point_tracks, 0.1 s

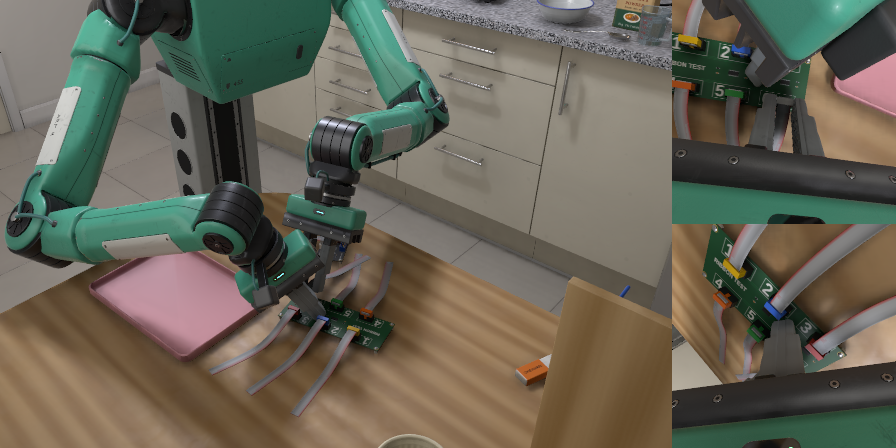R -30 123 951, 50 63 60, -81 59 5, 0. L -37 85 978, -22 97 12, -89 -25 39, 16. Camera 1502, -2 -83 -56
0: (268.1, 259.2, 0.879)
1: (320.1, 304.4, 0.950)
2: (309.0, 312.5, 0.951)
10: (327.2, 202.0, 0.963)
11: (299.5, 277.1, 0.985)
12: (320.5, 283.9, 0.971)

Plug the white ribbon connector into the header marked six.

0: (270.3, 266.8, 0.886)
1: (320.6, 311.3, 0.959)
2: (309.4, 319.2, 0.960)
10: (328.0, 205.8, 0.966)
11: (304.9, 282.2, 0.985)
12: (316.6, 286.0, 0.977)
